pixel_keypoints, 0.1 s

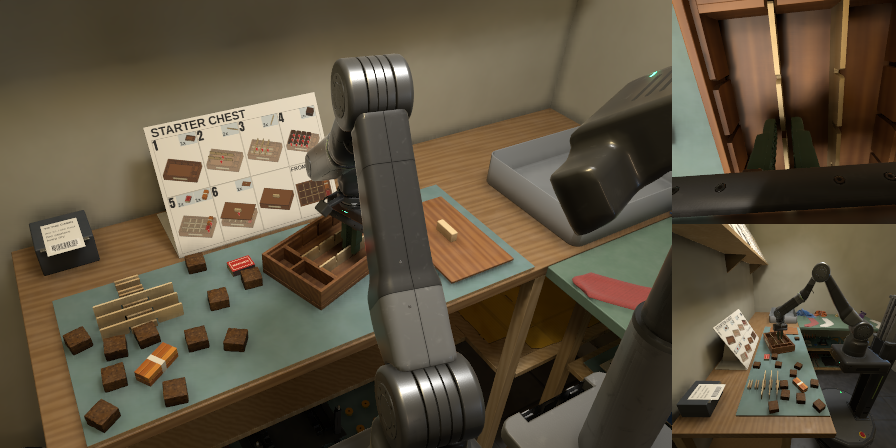R 34 48 1349, -2 80 60, -75 -41 52, 14. Base. Camera 1741, 2 -80 -60

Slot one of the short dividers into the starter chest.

R516460496520531496508521496 B500500500
